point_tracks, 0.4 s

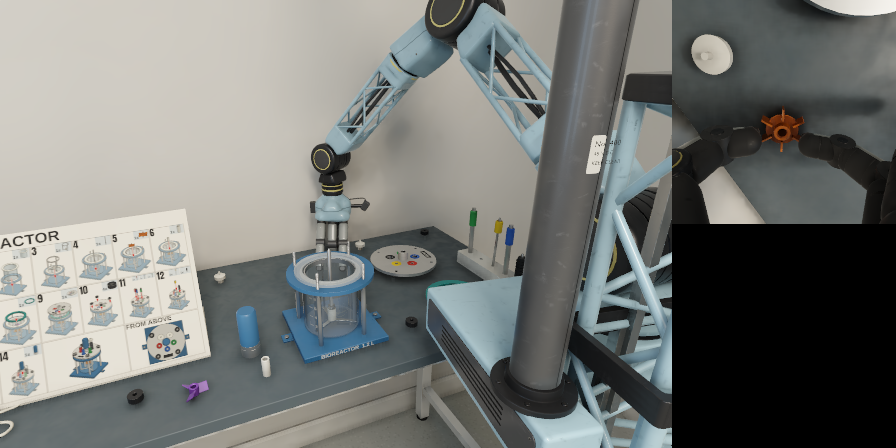R -2 79 1197, 4 94 35, -9 35 -93, 32, tips 0 -33 159, 30 119 162, 0 23 157, -30 122 159. Base. Camera 535, -4 -93 -37
0: (332.5, 211.1, 1.156)
1: (335.0, 246.4, 1.222)
2: (333.4, 253.8, 1.173)
3: (0.000, -0.033, 0.159)
4: (0.030, 0.119, 0.162)
5: (0.000, 0.023, 0.157)
6: (-0.030, 0.122, 0.159)
base: (0.000, 0.000, 0.000)

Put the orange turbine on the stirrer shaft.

0: (332.9, 215.7, 1.161)
1: (335.5, 249.9, 1.231)
2: (333.7, 258.8, 1.174)
3: (0.000, -0.033, 0.158)
4: (0.030, 0.125, 0.157)
5: (0.000, 0.031, 0.160)
6: (-0.030, 0.124, 0.157)
